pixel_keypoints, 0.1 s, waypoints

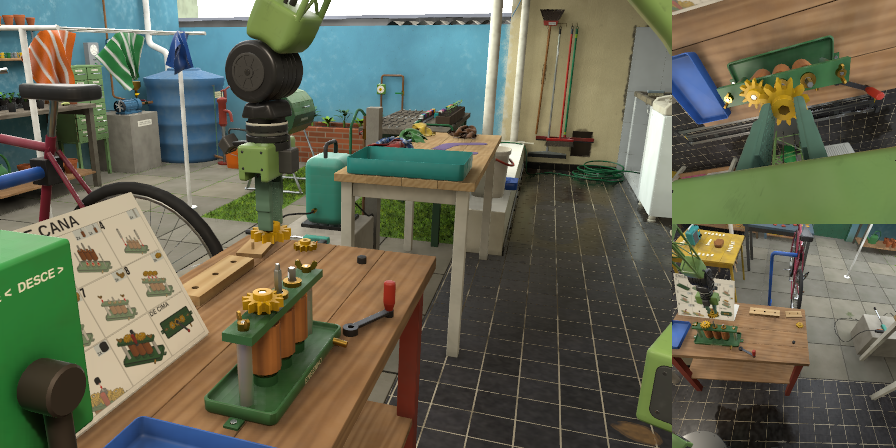R -103 6 932, 0 95 30, 31 -28 91, 26. Base. Camera 524, 0 -96 -29

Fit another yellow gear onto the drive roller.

R431392495430507508435501483 B500499500
